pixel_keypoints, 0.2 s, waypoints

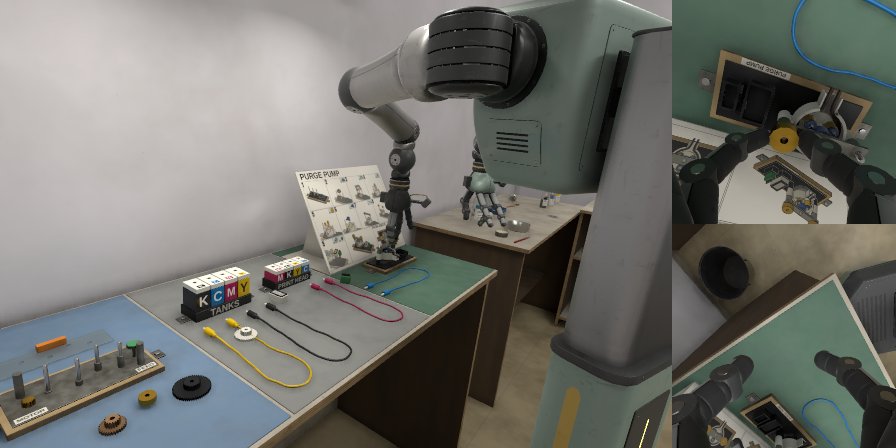R 432 -19 1265, -8 96 27, 34 28 -90, 50, tips 0 -35 145, 23 103 129, 0 33 147, -23 101 131. L 176 38 1219, -6 96 27, -43 22 -88, 22, tips 0 21 145, 23 -102 130, 0 -19 147, -23 -102 130. Base. Camera 427, 7 -96 -26

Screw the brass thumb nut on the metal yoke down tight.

R642433500628484503644495497t500500500i500500500m500500500r500502498 L561459500554518508560516492t500495498i500504503m500508497r500504504 B500500500
